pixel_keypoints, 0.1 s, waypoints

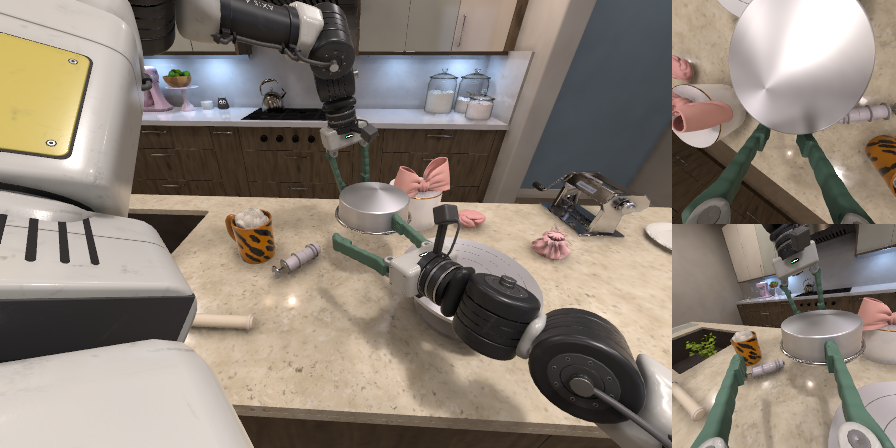R 63 16 513, -48 -36 80, 87 -27 41, 121. L 47 -91 678, 20 78 59, -90 39 -21, 41. Camera 467, 0 -84 -54

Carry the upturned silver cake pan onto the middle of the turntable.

R641579392547549389600511415 L533381409531462412550448416
